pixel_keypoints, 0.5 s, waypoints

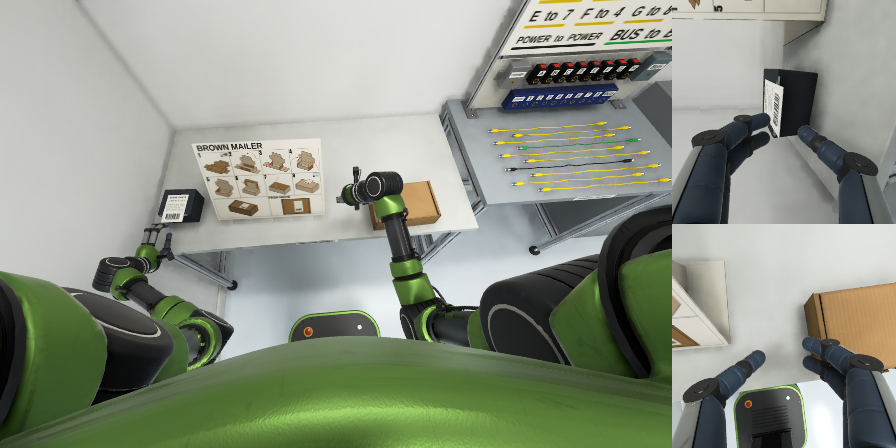R 68 -83 873, 7 4 100, 99 -9 -7, 40, tips 0 -29 145, 12 28 146, -12 28 146. L -598 28 883, -2 -71 71, 0 71 71, 30, tips 0 24 146, 12 -23 147, -12 -23 147. Base. Camera 1678, 0 -42 -91

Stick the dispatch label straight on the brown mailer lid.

R519455500512464500526462500t500500500i500501499m500499500 L317535528336502520331492530t500494499i500505499m500505499 B500500500
